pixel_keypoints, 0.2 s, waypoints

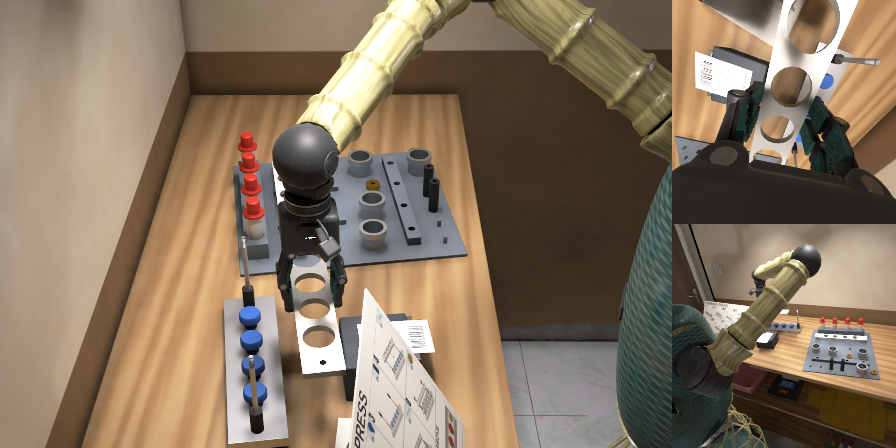R -35 98 1364, 2 81 59, -99 9 -9, 58. Base. Camera 1088, -2 -81 -59

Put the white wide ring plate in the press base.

R458494505485590505440596505 B500500500
